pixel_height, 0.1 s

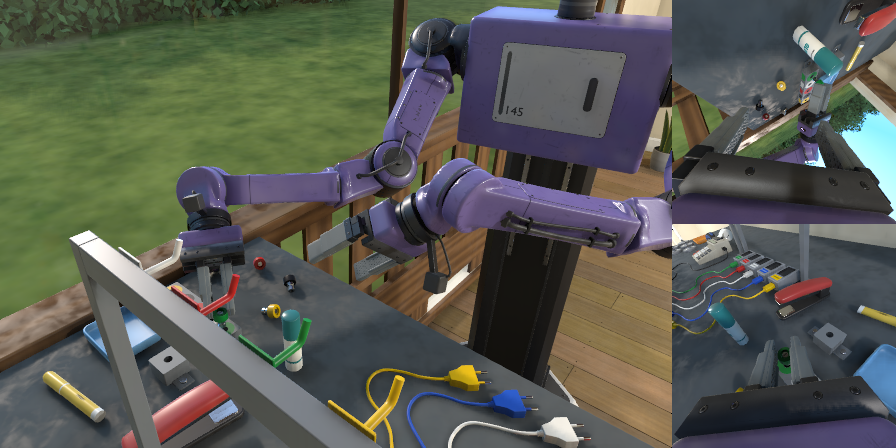R -176 481 570, 21 50 -84, -97 -1 -25, 21. L 4 422 603, -75 63 21, -65 -62 -44, 94. Camera 548, 0 51 86, 100 1 0

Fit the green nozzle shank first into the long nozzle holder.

R219308064500500499480 L340260126
